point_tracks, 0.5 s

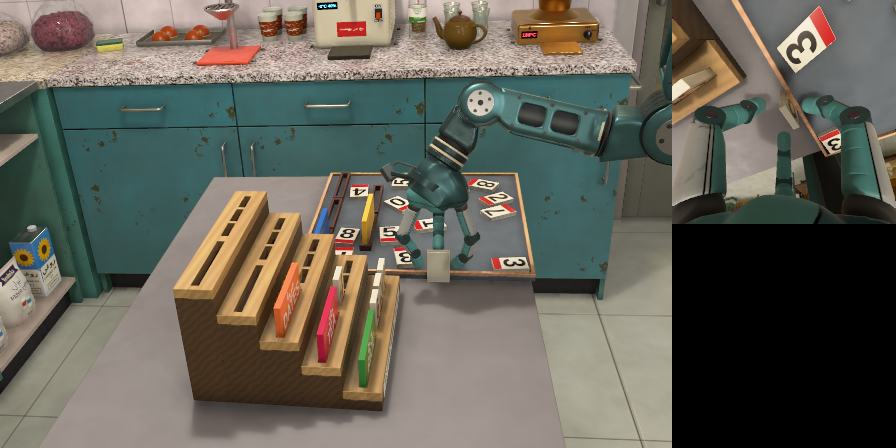R 161 47 1172, 6 89 46, 93 -22 30, 50, tips 0 -33 153, 29 17 152, -29 17 152. Base. Camera 644, -6 -89 -46
0: (436.9, 183.3, 1.117)
1: (417.1, 257.9, 1.161)
2: (456.4, 247.6, 1.182)
3: (0.000, -0.033, 0.153)
4: (0.029, 0.017, 0.152)
5: (-0.029, 0.017, 0.152)
base: (0.000, 0.000, 0.000)

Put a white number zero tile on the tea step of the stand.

0: (437.8, 182.6, 1.118)
1: (423.4, 255.8, 1.164)
2: (451.9, 248.3, 1.180)
3: (0.000, -0.025, 0.152)
4: (0.022, 0.013, 0.151)
5: (-0.022, 0.013, 0.151)
